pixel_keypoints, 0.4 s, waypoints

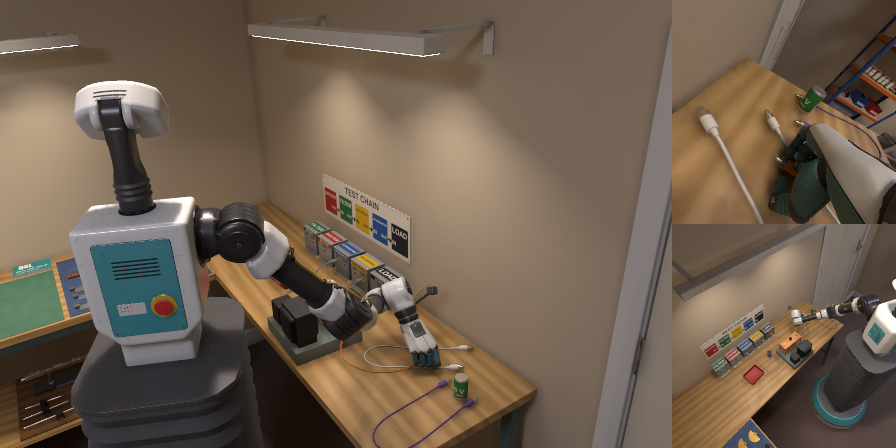R 262 397 1511, 17 88 44, 39 35 -85, 13, tips 18 27 106, 17 67 107, 6 43 74, -10 41 66, -22 39 59. Base. Camera 997, -6 -91 -41

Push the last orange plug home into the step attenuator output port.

R576667492585707494590715499t499502500i500498501m500500500r500500499l501500499 B500500500
